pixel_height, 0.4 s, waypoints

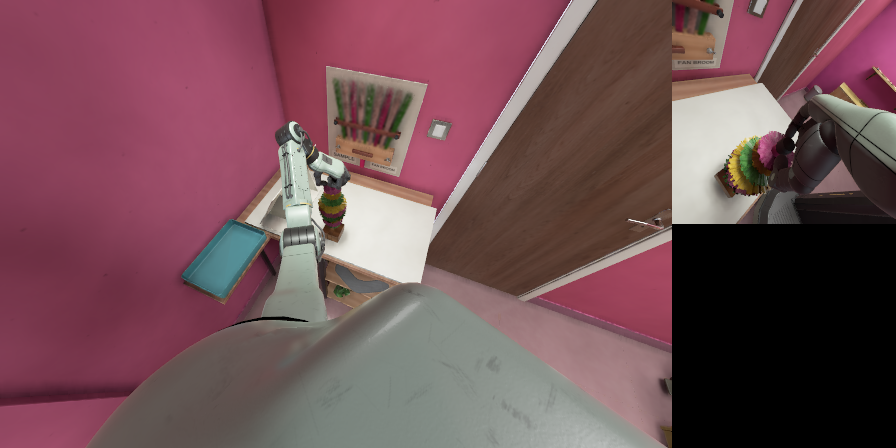R -15 634 623, 0 100 0, 100 0 -1, 21, tips 22 29 129, 23 84 130, 8 54 84, -13 49 74. Base. Head -49 55. Camera 997, 0 82 57, 100 0 0

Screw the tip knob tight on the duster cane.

R332185363501444500499t500500500i500500500m499499506r500499506 B500500500
